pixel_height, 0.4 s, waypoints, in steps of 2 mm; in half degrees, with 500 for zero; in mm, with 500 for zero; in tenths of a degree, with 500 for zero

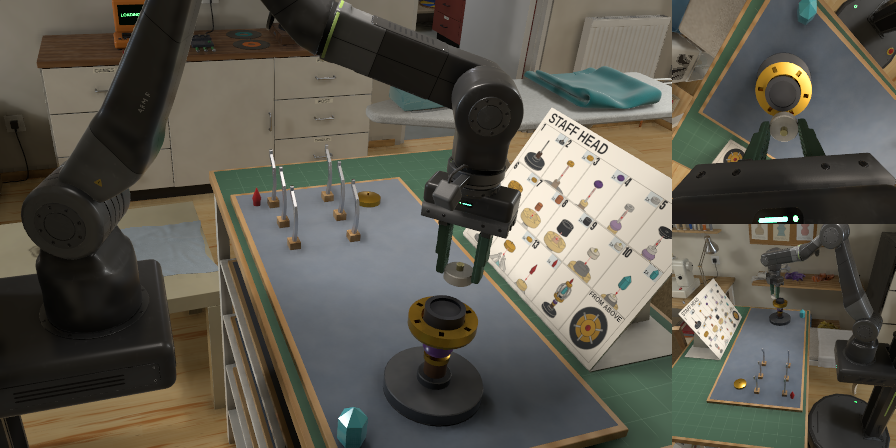R 185 475 723, 0 100 0, -89 0 46, 37. Base. Camera 1539, 2 50 87, 100 -4 0

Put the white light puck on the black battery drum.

R447289525500500500463 B500500500
